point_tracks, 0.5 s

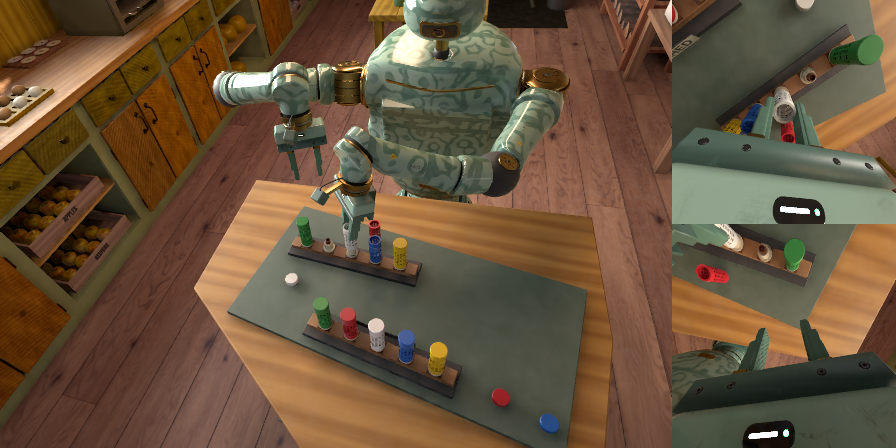R -67 -124 979, 13 78 61, -98 19 -3, 44. L 31 12 917, -5 72 70, -36 -66 65, 27. Base. Camera 808, -11 -67 -74
0: (297.6, 124.1, 0.906)
1: (320.3, 168.4, 0.979)
2: (293.8, 173.4, 0.978)
10: (353.2, 186.7, 0.833)
11: (344.7, 221.6, 0.932)
12: (352.8, 235.7, 0.901)
base: (0.000, 0.000, 0.000)

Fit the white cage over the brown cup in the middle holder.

0: (297.4, 124.2, 0.906)
1: (320.2, 168.5, 0.980)
2: (293.7, 173.6, 0.978)
10: (353.8, 194.8, 0.846)
11: (345.5, 228.5, 0.945)
12: (353.3, 242.2, 0.915)
